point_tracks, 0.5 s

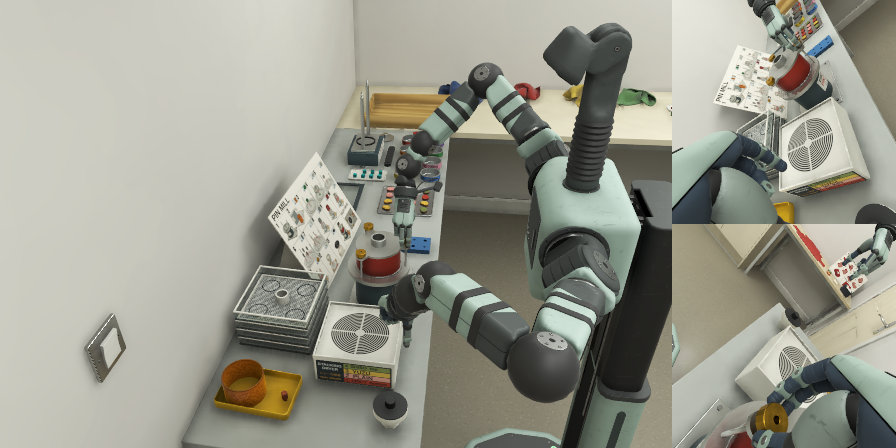R 192 45 1556, 5 83 55, -24 55 -80, 20, tips 12 21 104, 20 54 105, 5 54 105, -9 36 47. L 128 215 1162, 5 83 55, 31 51 -80, 41, tips 13 -2 104, 12 -76 106, 5 -37 63, -8 -34 56. Base. Camera 1118, -5 -83 -55
0: (406.5, 201.8, 1.489)
1: (406.6, 235.2, 1.572)
2: (404.5, 243.5, 1.540)
3: (0.012, 0.021, 0.104)
4: (0.020, 0.054, 0.105)
5: (0.005, 0.054, 0.105)
6: (-0.009, 0.036, 0.047)
10: (398.3, 282.8, 1.096)
11: (403.9, 338.6, 1.137)
12: (392.0, 318.8, 1.186)
13: (0.013, -0.002, 0.104)
14: (0.012, -0.076, 0.106)
15: (0.005, -0.037, 0.063)
16: (-0.008, -0.034, 0.056)
base: (0.000, 0.000, 0.000)

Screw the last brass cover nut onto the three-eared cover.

0: (405.7, 203.3, 1.488)
1: (409.3, 239.8, 1.557)
2: (401.1, 241.5, 1.552)
3: (0.015, 0.041, 0.098)
4: (0.019, 0.046, 0.102)
5: (0.005, 0.047, 0.102)
10: (398.0, 282.9, 1.095)
11: (403.6, 338.7, 1.137)
12: (391.7, 318.9, 1.186)
14: (0.013, -0.075, 0.106)
16: (-0.008, -0.034, 0.055)
